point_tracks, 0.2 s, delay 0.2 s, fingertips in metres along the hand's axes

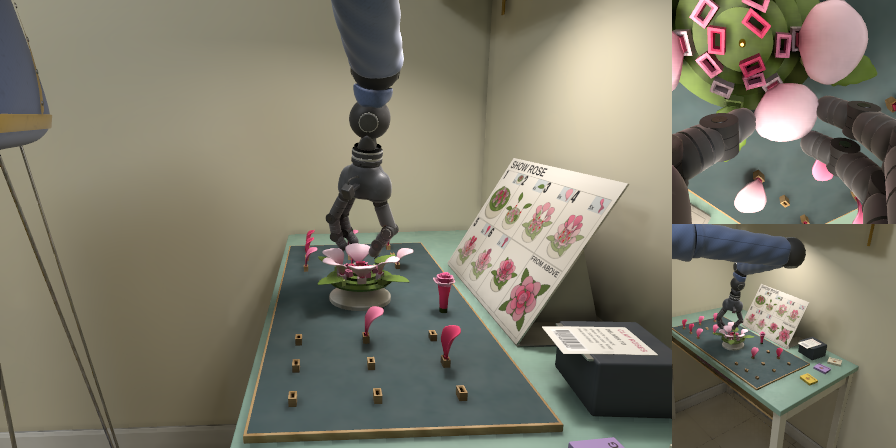R 52 42 965, -4 90 43, -84 -26 48, 40, tips 0 -33 176, 15 33 178, -15 25 177. Base. Camera 1174, -2 -97 -23
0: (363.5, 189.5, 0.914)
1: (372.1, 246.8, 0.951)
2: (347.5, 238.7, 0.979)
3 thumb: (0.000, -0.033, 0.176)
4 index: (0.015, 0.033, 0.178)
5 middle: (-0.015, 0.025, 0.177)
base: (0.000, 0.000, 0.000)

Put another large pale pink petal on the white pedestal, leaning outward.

0: (363.1, 189.7, 0.914)
1: (372.8, 247.4, 0.949)
2: (346.0, 238.5, 0.981)
3 thumb: (0.000, -0.037, 0.176)
4 index: (0.015, 0.037, 0.178)
5 middle: (-0.015, 0.028, 0.177)
